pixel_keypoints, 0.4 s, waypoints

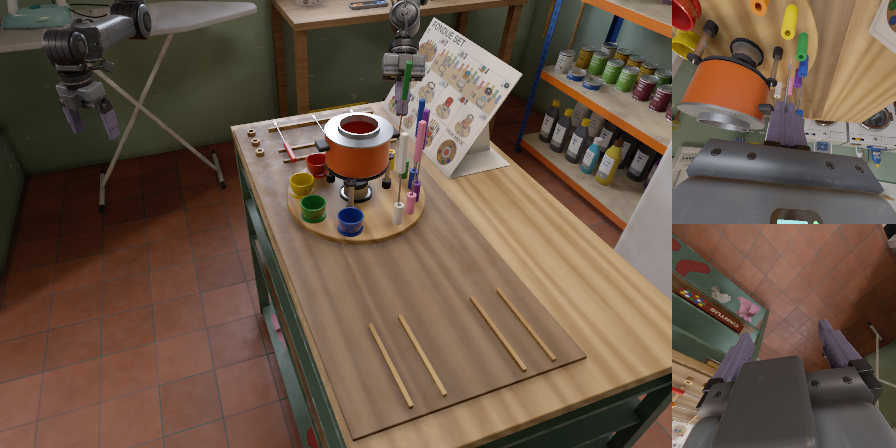R -596 -233 1200, 0 76 65, -95 -20 22, 94. L 153 -265 1123, -3 100 2, 100 3 0, 2. Base. Camera 735, 0 -76 -65

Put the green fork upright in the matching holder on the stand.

R244291500 L574262507576337495570337495 B500500500
